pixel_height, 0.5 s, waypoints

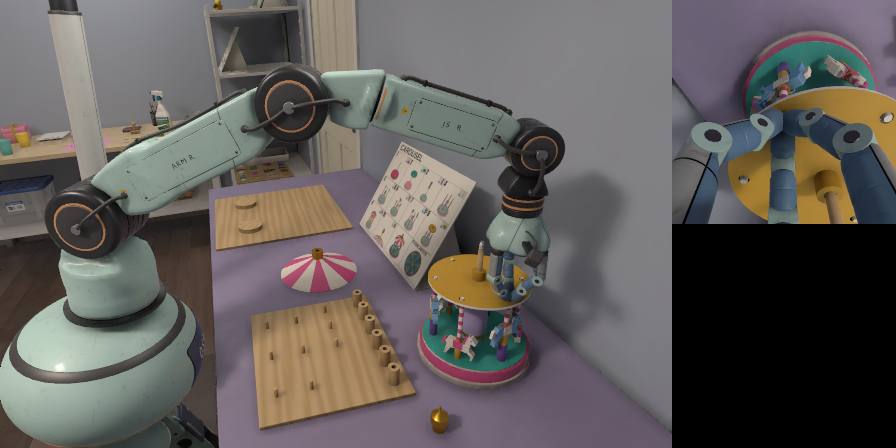R 273 430 616, 0 100 -1, -79 0 61, 0, tips 0 -8 147, 6 3 146, -6 3 147. Base. Camera 616, -2 42 91, 100 5 0

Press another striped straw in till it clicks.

R511280205t500511495i487493493m514493492 B500500500
